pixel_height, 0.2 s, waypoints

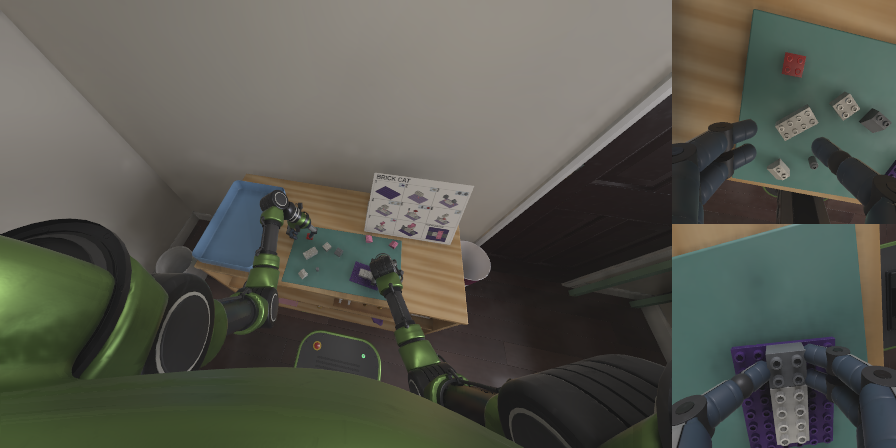R 180 950 312, -1 100 -8, -34 -8 -94, 25, tips 0 -19 143, 12 23 146, -12 23 146. L -141 842 459, 0 100 0, 100 0 -6, 46, tips 0 32 145, 12 -31 146, -12 -31 146. Base. Camera 985, 0 85 52, 100 0 0

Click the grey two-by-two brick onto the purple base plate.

R376277029501500500485t500516494i500483495m500483495 L302234144500506500500t500500500i500500500m500500500 B500500500
